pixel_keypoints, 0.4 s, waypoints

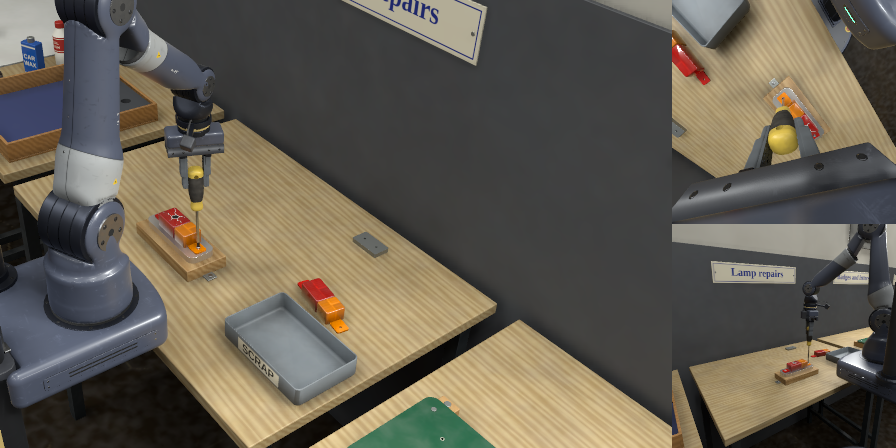R -288 -89 1678, -7 81 58, -95 12 -28, 31. Base. Camera 1136, 8 -82 -57

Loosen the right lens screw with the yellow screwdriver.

R358359500364428505355443494 B499500500
